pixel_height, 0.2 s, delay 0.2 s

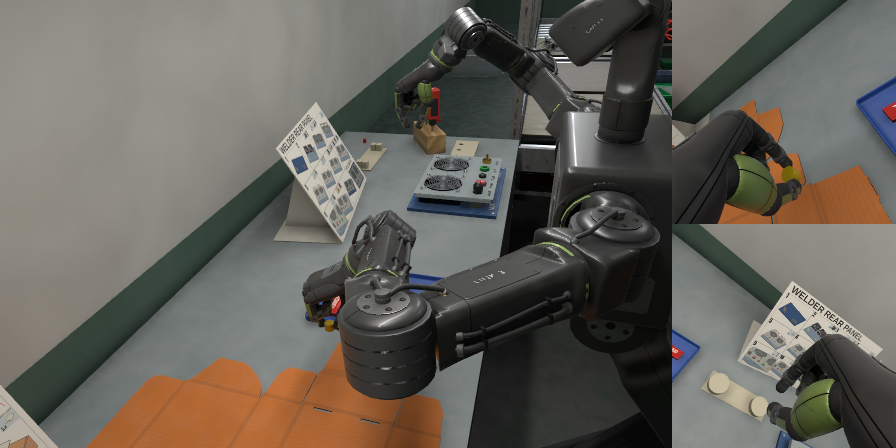R 148 358 1132, 0 100 2, -93 0 36, 4, tips 16 33 124, 16 60 126, 6 43 74, -10 40 66, -21 39 59. L -53 584 732, -5 100 0, 96 5 -26, 5, tips 15 -32 125, 15 -60 126, 7 -45 66, -10 -42 59, -22 -41 54. Base. Camera 690, -3 47 88, 100 7 0

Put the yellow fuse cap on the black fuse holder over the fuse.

R412122332500500500501t500500500i500501500m500500500r500500499l500500500 L355285119500504500495t501491498i501508497m500500500r500500500l500500500 B500500500
